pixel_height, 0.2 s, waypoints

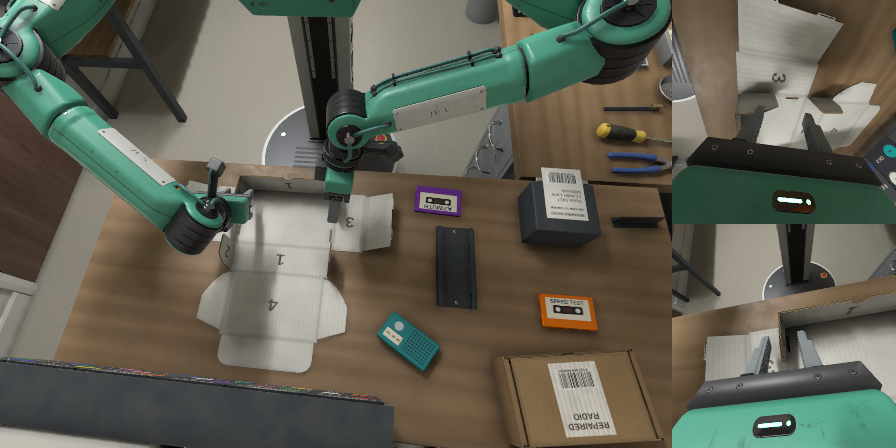R -250 705 374, 6 74 67, 100 0 -10, 40. L -38 672 328, -16 96 -25, -8 -26 -96, 57. Base. Camera 752, -5 92 39, 100 5 0

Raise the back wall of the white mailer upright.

R237195047500500499500 L334204075500500500501 B500500500
